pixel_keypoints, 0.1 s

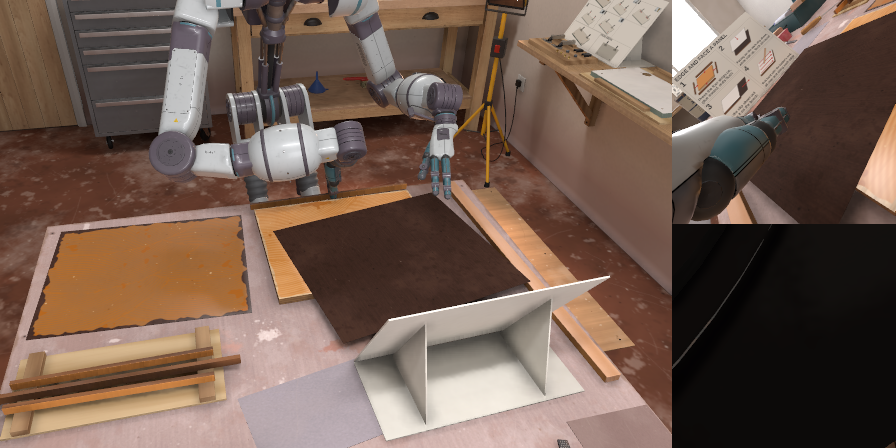R -10 -95 1691, -3 82 57, -14 -57 81, 0, tips 21 47 153, 24 71 154, 9 56 79. L 300 -116 1660, 9 89 45, 11 -45 88, 35, tips 72 -128 92, 37 -177 119, 6 -189 126. Base. Camera 1678, 2 -82 -57

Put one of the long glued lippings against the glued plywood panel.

R497398501496455499495448503t502511497i501490496m500499501 L601380500601432502602446498t500500500i500500500m500500500
